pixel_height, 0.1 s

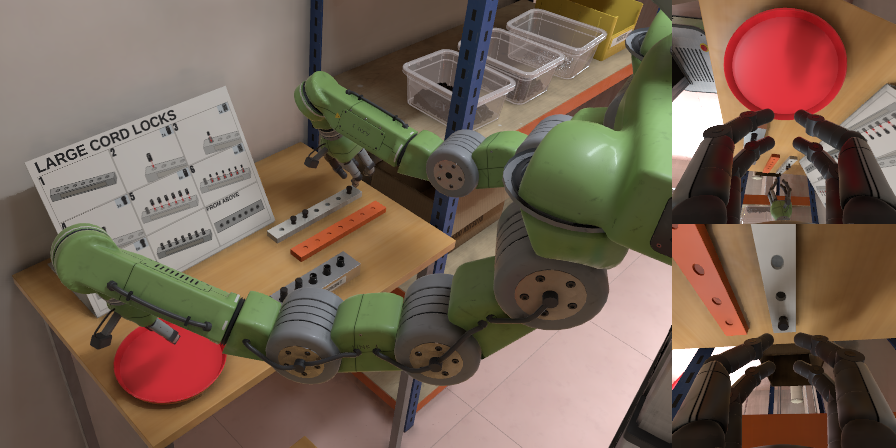R 81 879 1245, 34 90 28, -65 1 76, 22, tips 18 -19 147, 18 19 146, -18 19 146, -18 -19 146. L -238 839 755, 24 89 39, -85 0 52, 21, tips 18 19 146, 18 -19 146, -18 -18 146, -18 19 147. Base. Camera 943, 3 64 77, 100 -4 0

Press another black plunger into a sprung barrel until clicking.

R354173061500500500499i500499501m500500500r500501500 L165320104500500500501t500501500i500500500m500500500r500500500 B500500500
